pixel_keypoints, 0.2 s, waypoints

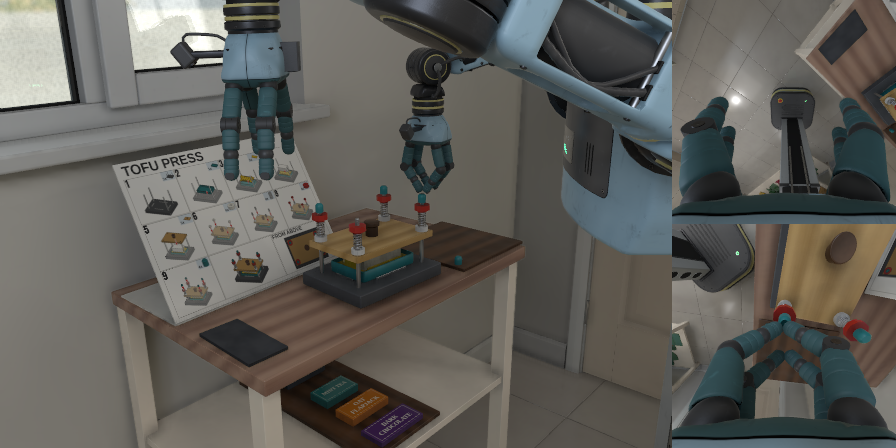R 177 -79 1216, 4 95 30, -81 -15 57, 0, tips 19 -9 131, 19 7 131, -19 8 132, -19 -6 132. L -84 -79 715, 4 95 31, 10 -31 95, 112, tips 19 66 131, 19 -66 131, -19 -66 131, -19 66 131. Base. Camera 489, -3 -95 -31

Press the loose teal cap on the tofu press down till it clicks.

R590350501t500504500i500498500m500497500r500502500 L418233500437379500412415500 B500500500
